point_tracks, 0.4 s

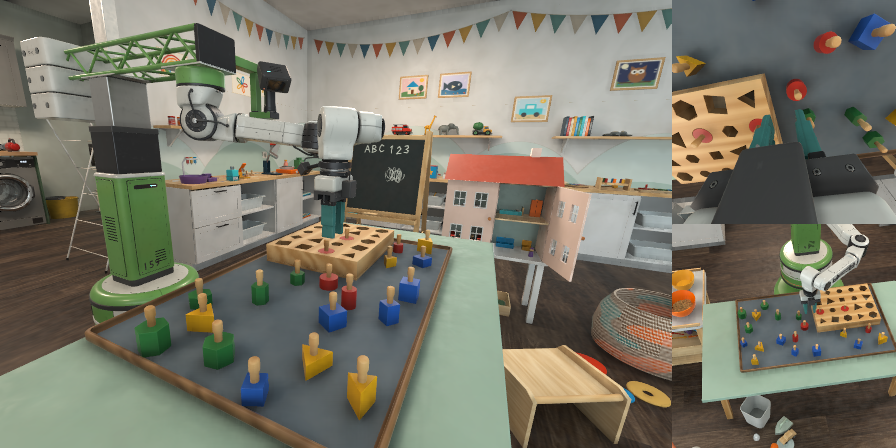R -7 14 677, -3 97 24, -43 21 -88, 32. Base. Camera 1050, 3 -97 -24
0: (333.5, 175.5, 0.648)
1: (336.8, 226.7, 0.700)
2: (326.5, 231.9, 0.654)
base: (0.000, 0.000, 0.000)

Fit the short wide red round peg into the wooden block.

0: (330.7, 183.3, 0.624)
1: (334.5, 235.7, 0.676)
2: (323.6, 241.8, 0.631)
